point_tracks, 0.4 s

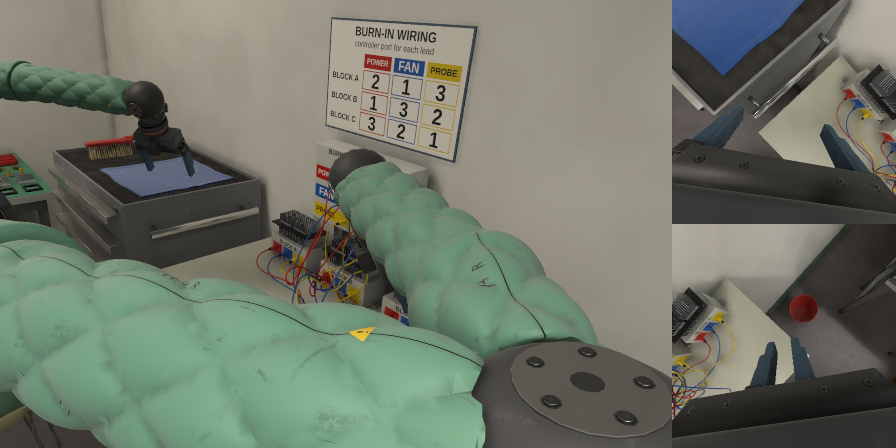R 108 116 739, 36 84 41, 13 39 -91, 20. L -439 -148 1272, 3 68 74, 98 14 -17, 108. Base. Camera 1476, 6 -92 -39
0: (380.0, 233.7, 0.689)
1: (401.4, 291.3, 0.757)
2: (408.4, 305.4, 0.720)
10: (155.7, 130.1, 1.184)
11: (191.8, 170.0, 1.261)
12: (147.8, 164.3, 1.283)
base: (0.000, 0.000, 0.000)

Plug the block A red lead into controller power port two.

done
